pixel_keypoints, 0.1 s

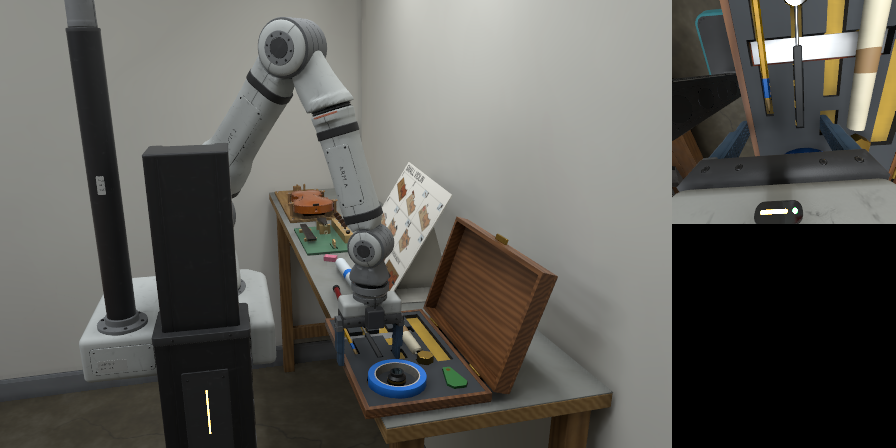R 62 251 1092, 0 96 29, 98 -6 21, 99. Base. Camera 582, -1 -96 -29

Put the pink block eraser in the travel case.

R547601513518691514572680512 B500500500
